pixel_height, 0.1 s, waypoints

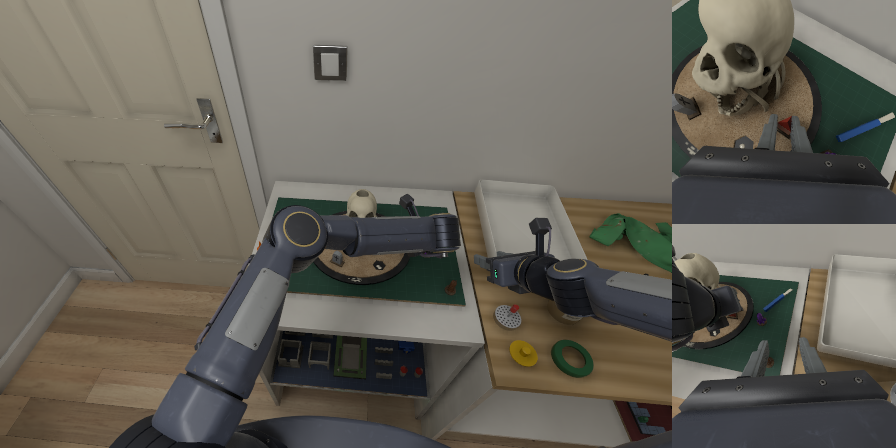R 339 589 427, -13 67 73, 99 0 17, 44. L 155 686 560, -27 78 56, 91 1 42, 18. Base. Head 6 48. Camera 745, 0 74 67, 100 0 0

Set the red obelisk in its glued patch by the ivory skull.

R489257156500502500500 L392239057499500500482 B500500500 E498500
